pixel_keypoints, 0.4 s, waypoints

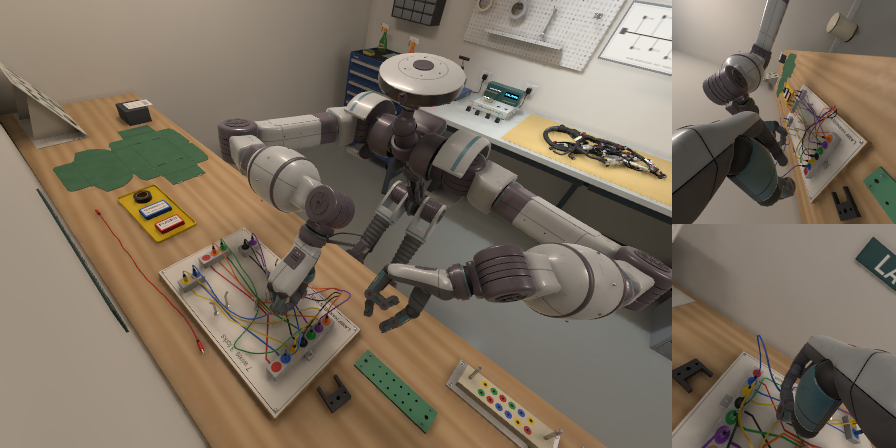R -107 189 703, -15 75 65, -67 40 -62, 0, tips 24 50 134, 28 65 135, 9 56 78. L 88 192 628, -57 79 22, 71 61 -36, 10, tips 21 -36 153, 23 -79 155, 9 -54 93. Base. Camera 777, 11 -73 -67

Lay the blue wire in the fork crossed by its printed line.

R448571598t504522485i504481486m500500500 L577571500546642502537630498t500501500i500500500m500500500 B500500500
